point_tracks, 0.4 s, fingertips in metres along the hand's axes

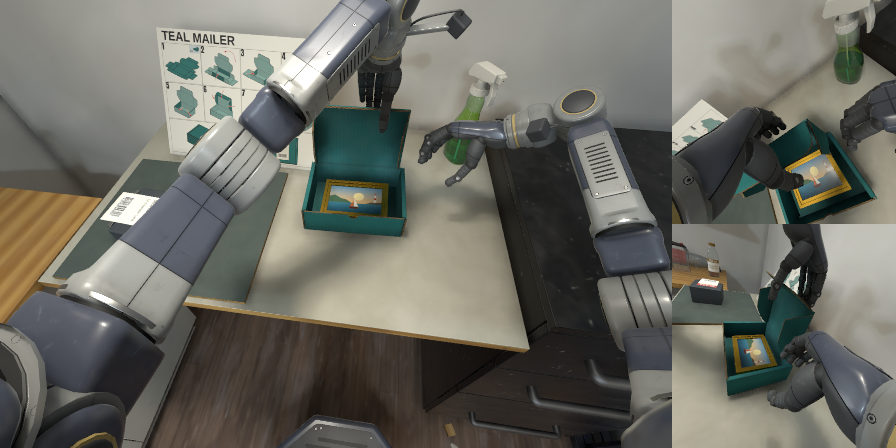R 206 -112 643, -45 65 62, -68 -69 23, 55, tips 15 12 124, 21 81 125, 4 82 126, -12 82 121, -27 84 109. L 92 -214 623, -2 75 66, -10 65 -75, 77, tips 15 -1 124, 21 -93 126, 4 -93 126, -12 -93 122, -27 -94 107. Base. Head 8 52. Camera 1474, 0 -61 -79
0: (479.8, 117.1, 0.568)
1: (450.6, 179.8, 0.634)
2: (422.8, 155.7, 0.651)
3 thumb: (0.015, 0.012, 0.124)
4 index: (0.021, 0.081, 0.125)
5 middle: (0.004, 0.082, 0.126)
6 ring: (-0.012, 0.082, 0.121)
7 little: (-0.027, 0.084, 0.109)
10: (389.7, 45.4, 0.544)
11: (382.0, 124.3, 0.586)
12: (381.5, 104.8, 0.659)
13 thumb: (0.015, -0.001, 0.124)
14 index: (0.021, -0.093, 0.126)
15 middle: (0.004, -0.093, 0.126)
16 ring: (-0.012, -0.093, 0.122)
17 little: (-0.027, -0.094, 0.107)
base: (0.000, 0.000, 0.000)
head: (0.139, 0.906)

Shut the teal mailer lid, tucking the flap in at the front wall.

0: (461.3, 151.7, 0.568)
1: (439.2, 200.1, 0.665)
2: (408.3, 183.9, 0.658)
4 index: (0.021, 0.082, 0.125)
6 ring: (-0.012, 0.081, 0.121)
10: (389.4, 45.4, 0.544)
11: (381.8, 124.3, 0.586)
12: (381.3, 104.9, 0.659)
14 index: (0.021, -0.092, 0.125)
15 middle: (0.003, -0.092, 0.126)
17 little: (-0.027, -0.095, 0.108)
head: (0.137, 0.906)
